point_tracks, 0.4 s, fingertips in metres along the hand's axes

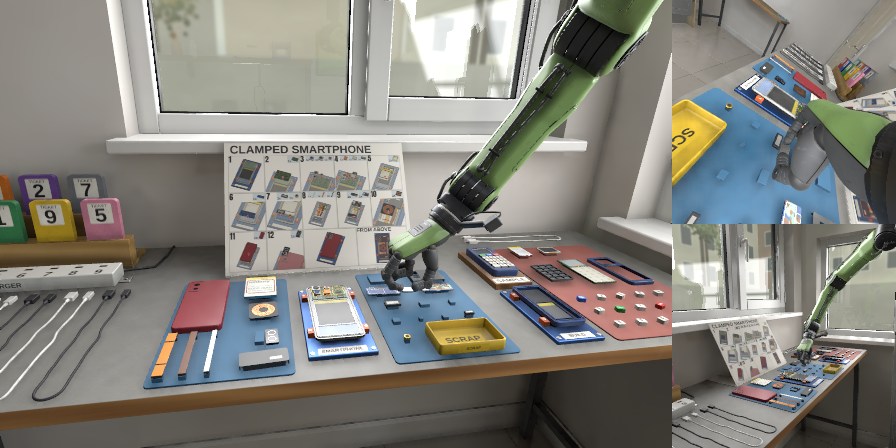R 130 126 720, -10 95 29, -98 -4 -20, 7, tips 18 31 107, 18 61 108, 6 44 64, -10 42 57. Base. Camera 375, 2 -95 -32
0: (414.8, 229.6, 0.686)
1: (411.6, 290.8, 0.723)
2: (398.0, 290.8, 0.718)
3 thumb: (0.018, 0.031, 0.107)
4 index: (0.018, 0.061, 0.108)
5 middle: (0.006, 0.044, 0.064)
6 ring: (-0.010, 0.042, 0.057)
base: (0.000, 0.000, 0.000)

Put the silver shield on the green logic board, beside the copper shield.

0: (374.5, 209.1, 0.677)
1: (370.7, 271.6, 0.715)
2: (360.2, 271.3, 0.712)
3 thumb: (0.017, 0.034, 0.105)
4 index: (0.019, 0.056, 0.106)
5 middle: (0.006, 0.045, 0.063)
6 ring: (-0.010, 0.043, 0.056)
